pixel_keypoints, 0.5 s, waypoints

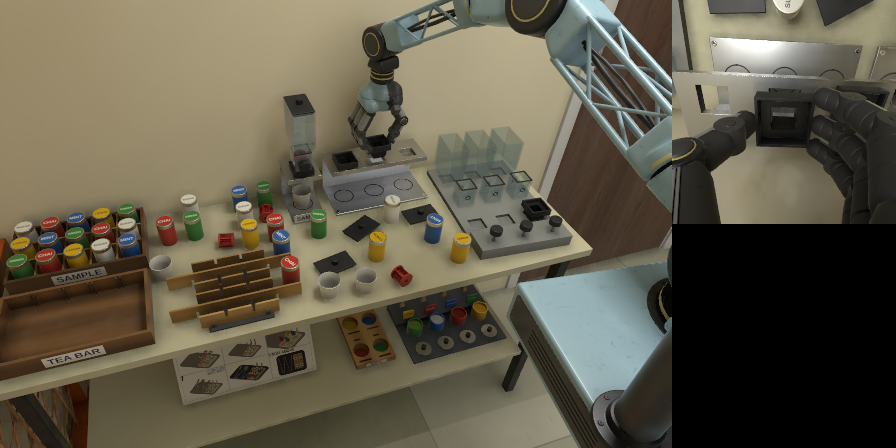R 115 -236 1436, -1 75 67, -95 20 -23, 53, tips 0 -39 176, 30 37 178, 0 37 178, -30 37 178. Base. Camera 962, 1 -75 -66

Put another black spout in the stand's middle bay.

R542319506550374504530380507t500511498i500494499m500494499r500494499 B500500500
